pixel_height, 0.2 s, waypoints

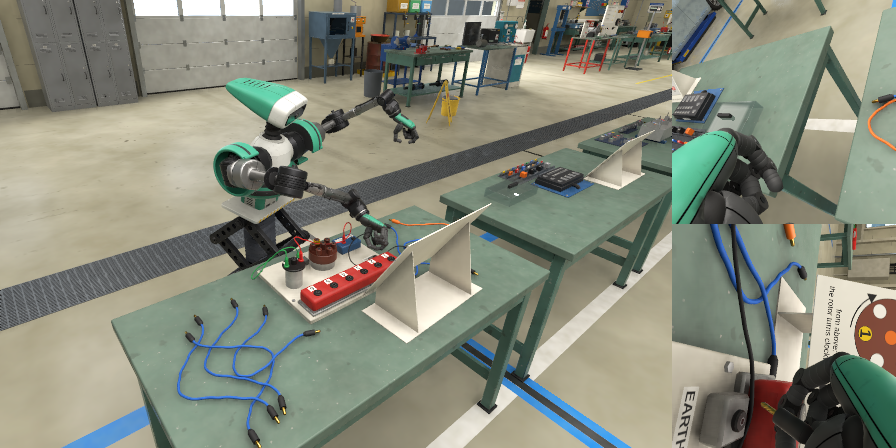R 181 839 1326, -2 70 -71, 100 0 -2, 0, tips 17 42 107, 21 50 108, 6 44 72, -10 40 64, -21 39 57. L 330 593 1839, 0 100 -1, -99 0 11, 16, tips 18 -25 106, 17 -68 108, 6 -44 74, -10 -40 66, -21 -39 60. Base. Camera 917, 2 48 88, 100 -4 0

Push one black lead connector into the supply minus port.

R375251072500500500501t503515491i501487491m500500495r500500495l500500496 L404143324499501501501t500500500i500500500m500500500r500500499l501500499 B500500500
